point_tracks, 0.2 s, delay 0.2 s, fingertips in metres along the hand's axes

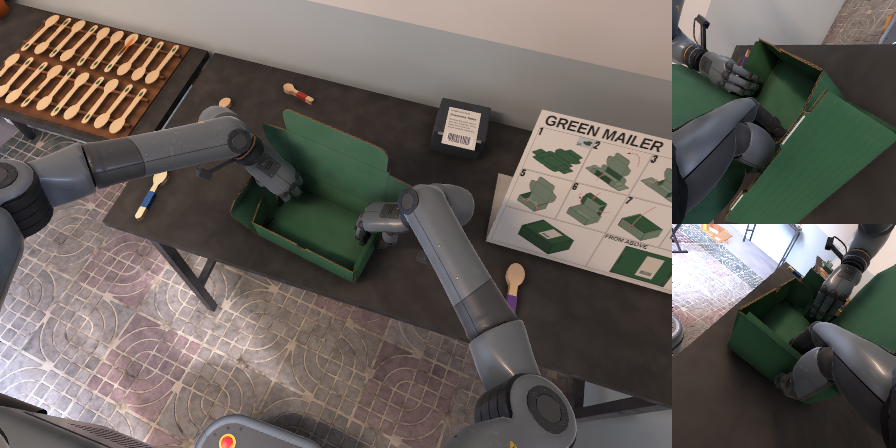R 80 40 936, -5 49 87, -92 -35 15, 3, tips 16 38 122, 25 58 123, 6 57 124, -13 55 121. L -119 -72 990, 10 20 97, -83 -53 19, 0, tips 17 -39 123, 24 -54 124, 6 -53 123, -13 -50 121. Base. Camera 1659, 0 -47 -88
0: (380.3, 213.0, 0.832)
1: (377.7, 243.7, 0.935)
2: (367.6, 239.8, 0.938)
3 thumb: (0.016, 0.038, 0.122)
4 index: (0.025, 0.058, 0.123)
5 middle: (0.006, 0.057, 0.124)
6 ring: (-0.013, 0.055, 0.121)
10: (269.2, 174.4, 0.873)
11: (278.7, 188.7, 0.992)
12: (285.8, 193.3, 0.988)
13 thumb: (0.017, -0.039, 0.123)
14 index: (0.024, -0.054, 0.124)
15 middle: (0.006, -0.053, 0.123)
16 ring: (-0.013, -0.050, 0.121)
base: (0.000, 0.000, 0.000)

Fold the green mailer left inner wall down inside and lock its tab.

0: (380.0, 212.5, 0.833)
1: (376.8, 243.0, 0.936)
2: (368.0, 239.6, 0.939)
3 thumb: (0.022, 0.069, 0.106)
4 index: (0.024, 0.041, 0.116)
5 middle: (0.006, 0.047, 0.119)
6 ring: (-0.013, 0.051, 0.119)
10: (268.8, 174.7, 0.875)
11: (277.7, 189.0, 0.994)
12: (285.7, 194.1, 0.989)
13 thumb: (0.017, -0.037, 0.124)
14 index: (0.024, -0.057, 0.125)
15 middle: (0.006, -0.056, 0.124)
16 ring: (-0.013, -0.053, 0.120)
